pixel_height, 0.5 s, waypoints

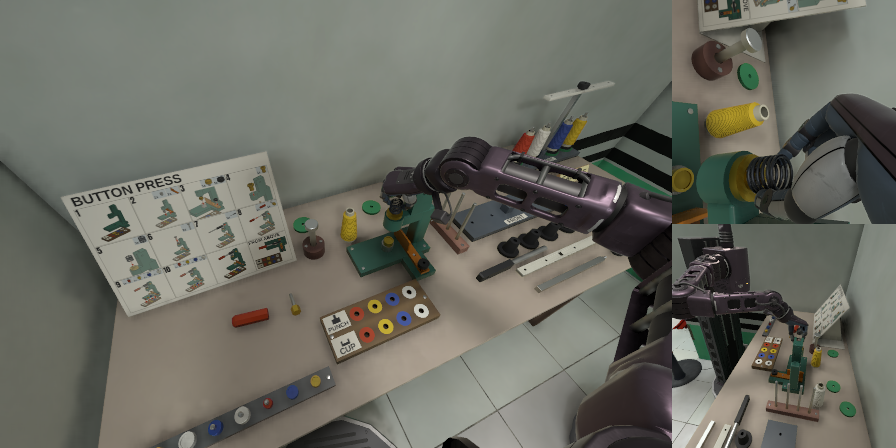R 133 417 433, 15 94 32, -90 0 43, 15, tips 12 20 105, 12 56 105, 5 38 52, -8 35 47, -18 35 43. Base. Camera 602, 0 75 67, 100 0 0

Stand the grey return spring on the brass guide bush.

R395205178502500499486t500510498i501490497m500500501r500500500l500500500
